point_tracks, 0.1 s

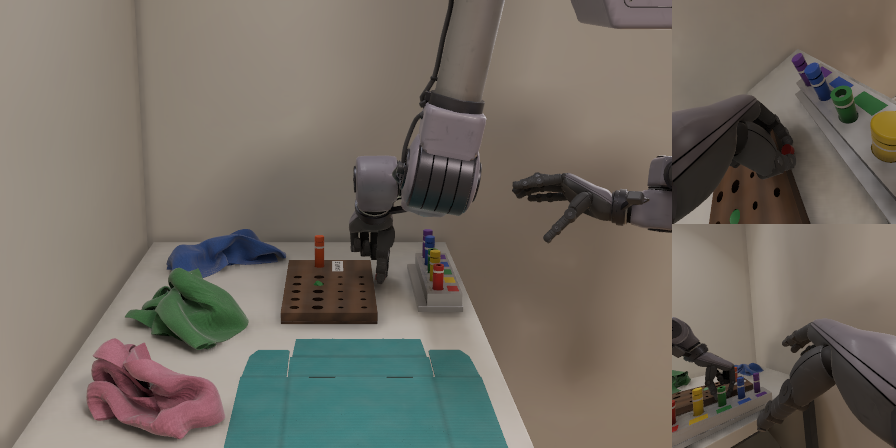R 360 -23 1667, -89 44 5, -36 -78 52, 96, tips 15 -12 123, 26 105 124, 5 106 125, -16 106 122, -40 102 103. L 80 88 1652, 0 97 25, -1 25 -97, 4, tips 14 -32 124, 21 -59 125, 5 -44 70, -11 -40 62, -27 -37 56. Base. Camera 533, 0 -97 -25
0: (593.5, 180.7, 1.661)
1: (548.6, 235.3, 1.637)
2: (518.7, 186.0, 1.697)
3: (0.015, -0.012, 0.123)
4: (0.026, 0.105, 0.124)
5: (0.005, 0.106, 0.125)
6: (-0.016, 0.106, 0.122)
7: (-0.040, 0.102, 0.103)
10: (380.6, 207.3, 1.622)
11: (379.9, 274.2, 1.641)
12: (379.4, 270.1, 1.664)
13: (0.014, -0.032, 0.124)
14: (0.021, -0.059, 0.125)
15: (0.005, -0.044, 0.070)
16: (-0.011, -0.040, 0.062)
17: (-0.027, -0.037, 0.056)
base: (0.000, 0.000, 0.000)

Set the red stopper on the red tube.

0: (593.5, 180.8, 1.661)
1: (548.6, 235.3, 1.637)
2: (518.7, 186.0, 1.697)
10: (385.1, 193.7, 1.607)
11: (384.2, 261.0, 1.627)
12: (383.9, 257.8, 1.647)
13: (0.016, -0.038, 0.122)
14: (0.020, -0.052, 0.123)
15: (0.005, -0.044, 0.068)
16: (-0.011, -0.040, 0.059)
17: (-0.027, -0.038, 0.054)
